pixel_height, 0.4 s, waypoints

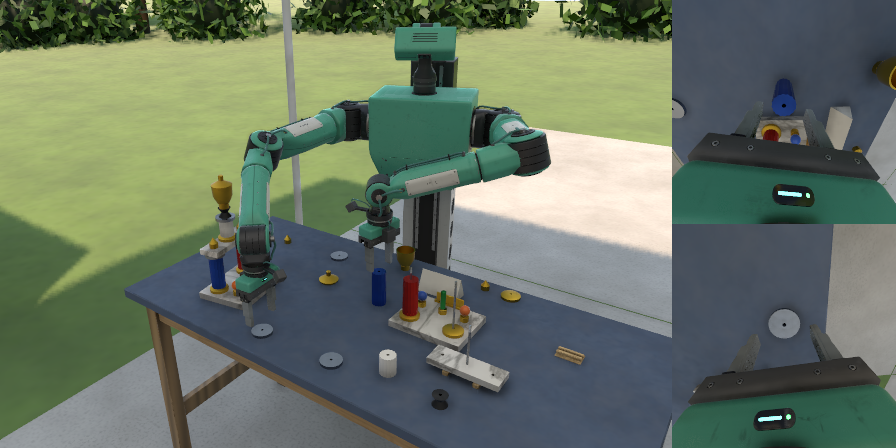R -215 811 1239, 0 100 -1, -56 0 -83, 74. L 96 742 1366, 0 100 0, 75 0 66, 60. Base. Camera 869, -1 42 91, 100 3 0

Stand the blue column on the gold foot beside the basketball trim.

R260312058 L378278078 B500500500
